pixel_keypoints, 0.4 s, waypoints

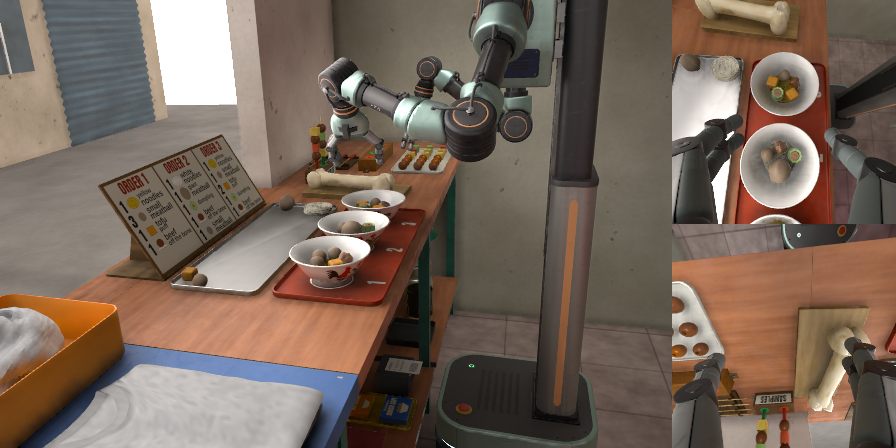R 247 -271 1879, -18 90 40, -33 33 -88, 126, tips 0 -75 146, 12 74 147, -12 74 147. L 54 -161 1419, 20 65 74, 95 5 -30, 89, tips 0 54 145, 12 -52 146, -12 -52 147. Base. Camera 1380, -5 -94 -33

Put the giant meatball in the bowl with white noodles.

done
